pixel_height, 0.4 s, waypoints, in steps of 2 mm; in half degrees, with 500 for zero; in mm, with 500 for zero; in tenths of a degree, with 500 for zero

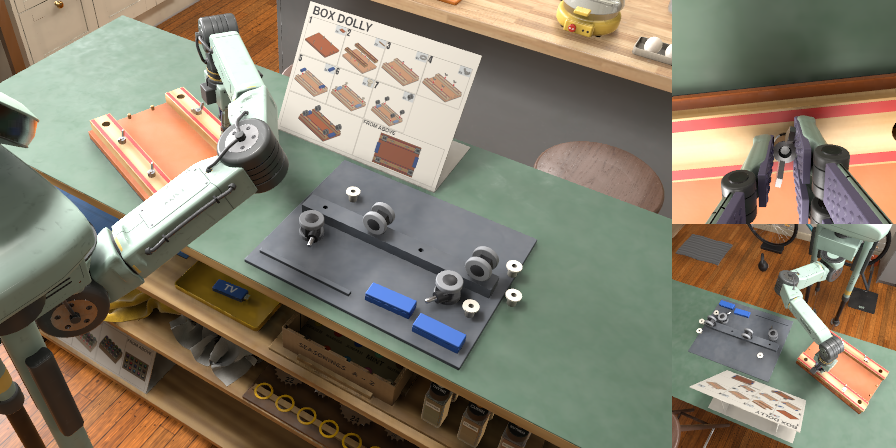R -214 941 1255, 0 100 1, 52 1 -86, 13. Base. Camera 1894, 2 69 72, 100 -2 0

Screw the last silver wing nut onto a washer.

R228133477499610501487 B500500500
